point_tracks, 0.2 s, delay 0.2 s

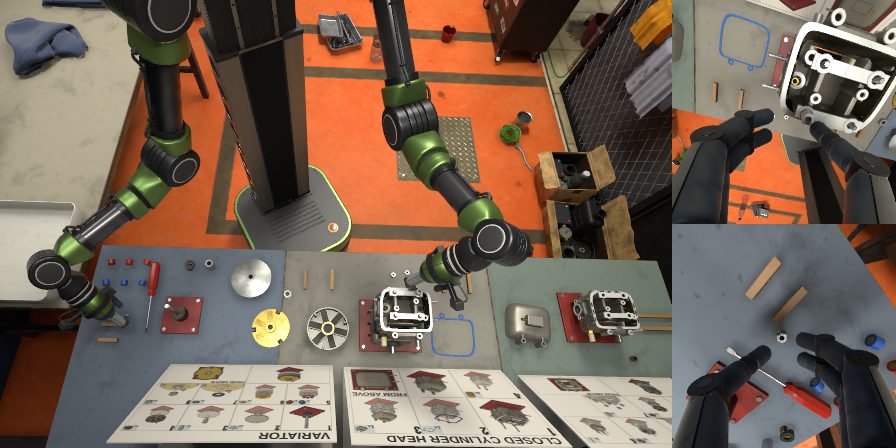R -565 231 998, -4 41 91, -74 -62 25, 25, tips 0 -22 145, 12 20 147, -12 20 147. L 207 134 856, -4 41 91, -99 13 -10, 38, tips 0 36 148, 12 -19 146, -12 -19 146. Base. Camera 1080, 4 -41 -91
0: (93.4, 301.4, 0.888)
1: (123.3, 317.6, 0.992)
2: (112.9, 305.8, 1.003)
3: (0.000, -0.022, 0.145)
4: (0.012, 0.020, 0.147)
5: (-0.012, 0.020, 0.147)
10: (443.3, 266.5, 0.747)
11: (415.1, 285.0, 0.853)
12: (440.0, 281.2, 0.859)
13: (0.000, 0.036, 0.148)
14: (0.012, -0.019, 0.146)
15: (-0.012, -0.019, 0.146)
base: (0.000, 0.000, 0.000)

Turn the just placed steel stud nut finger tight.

0: (93.7, 303.1, 0.888)
1: (123.7, 319.1, 0.992)
2: (113.1, 307.0, 1.003)
3: (0.000, -0.022, 0.146)
4: (0.012, 0.021, 0.147)
5: (-0.012, 0.021, 0.147)
10: (448.0, 273.0, 0.743)
11: (422.3, 289.9, 0.851)
12: (440.8, 287.1, 0.855)
13: (0.000, 0.018, 0.145)
15: (-0.012, -0.020, 0.146)
base: (0.001, -0.001, 0.000)
